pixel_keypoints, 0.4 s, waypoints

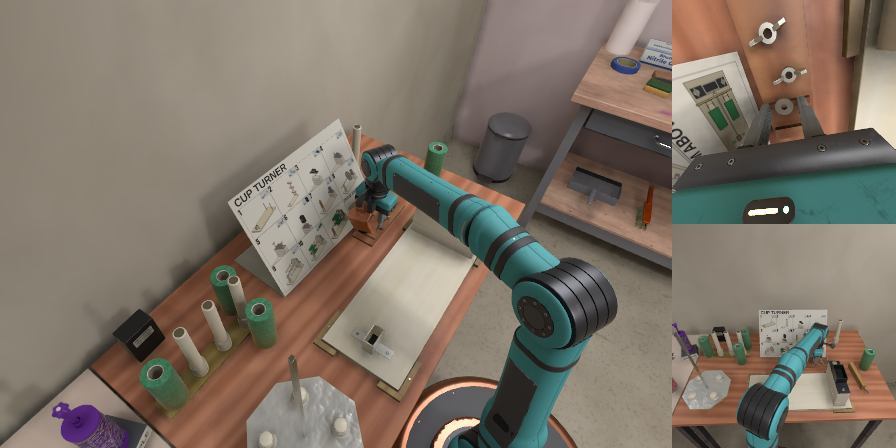R 110 -10 1229, -2 65 76, 82 45 -36, 36. Base. Camera 948, 2 -65 -76

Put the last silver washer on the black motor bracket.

R539449497533489492539495503
